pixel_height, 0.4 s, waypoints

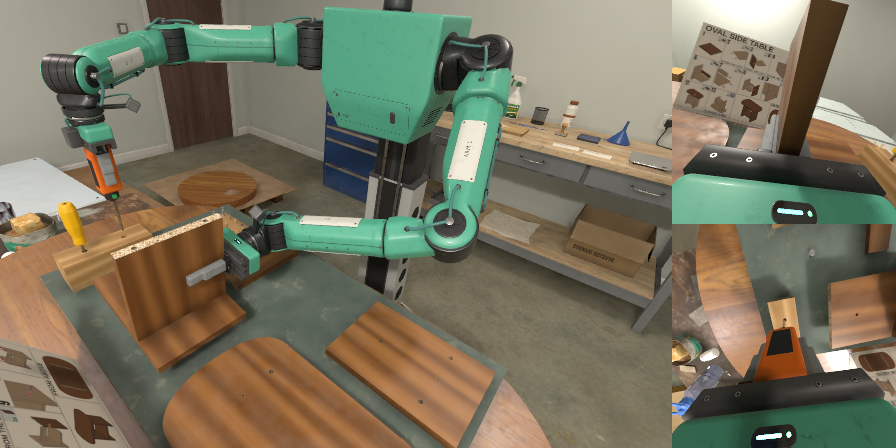R -490 348 714, 1 100 2, 76 0 -65, 42. L -244 438 502, -66 1 -75, -75 -12 65, 16. Base. Camera 772, 3 53 85, 100 -6 0

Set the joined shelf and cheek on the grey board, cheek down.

R105174425500500500490 L185289303490501490484 B500500500
